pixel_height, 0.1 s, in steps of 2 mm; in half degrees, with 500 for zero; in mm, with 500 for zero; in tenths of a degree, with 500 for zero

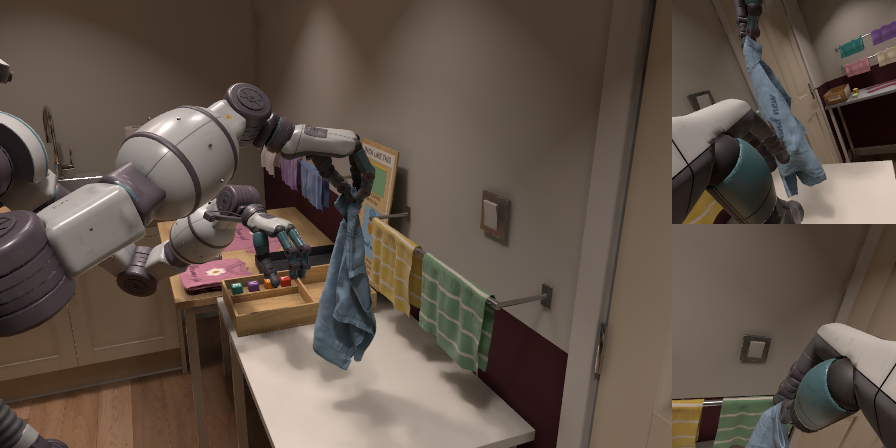R 29 272 1034, 37 88 29, 93 -33 -17, 0, tips 16 51 153, 27 65 155, 6 67 155. L -122 503 1172, 26 84 -48, -71 51 49, 50, tips 22 -23 153, 29 -93 155, 6 -93 155. Base. Camera 1543, 0 31 95, 100 1 0

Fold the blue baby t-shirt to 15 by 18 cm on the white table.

R352189636505510503500t509531487i501478490m501488494 L284274520500500500501t500500500i500500500m500500500 B500500500
